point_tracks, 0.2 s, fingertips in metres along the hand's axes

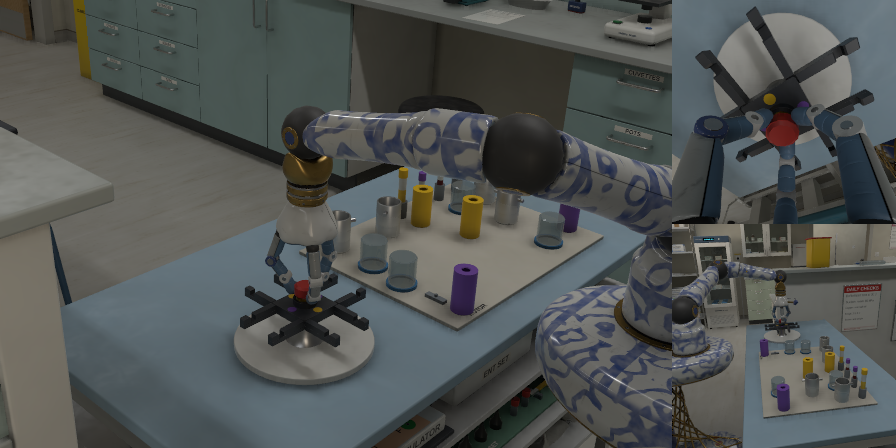R -46 98 1311, -3 90 44, 96 14 -23, 26, tips 0 -21 145, 18 7 145, -17 14 145. Base. Camera 764, 3 -90 -44
0: (305.9, 216.3, 1.259)
1: (290.8, 285.1, 1.317)
2: (319.4, 289.8, 1.306)
3 thumb: (0.000, -0.021, 0.145)
4 index: (0.018, 0.007, 0.145)
5 middle: (-0.017, 0.014, 0.145)
base: (0.000, 0.000, 0.000)

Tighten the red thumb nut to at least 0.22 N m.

0: (305.6, 215.9, 1.256)
1: (290.3, 284.7, 1.314)
2: (319.3, 289.8, 1.303)
3 thumb: (0.001, 0.010, 0.125)
4 index: (-0.026, 0.002, 0.114)
5 middle: (0.012, -0.025, 0.110)
base: (0.000, 0.000, 0.001)
